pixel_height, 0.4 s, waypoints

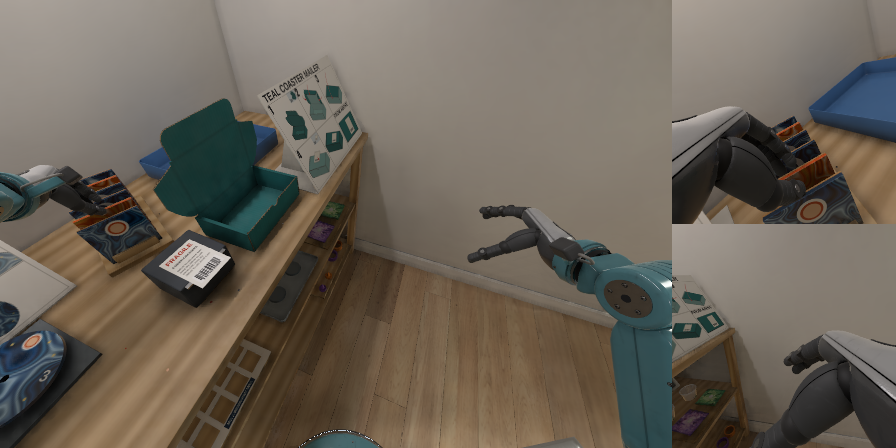R 282 358 310, -57 69 45, 49 -15 86, 96, tips 15 -12 123, 21 106 124, 4 106 125. L -472 321 354, 5 92 38, 70 24 -67, 17, tips 15 -31 125, 21 -63 125, 4 -62 125. Base. Camera 484, 0 73 68, 100 0 0

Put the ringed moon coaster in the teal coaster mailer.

R480232126 L105216129500501500501t499501500i500500500m500500500 B500500500
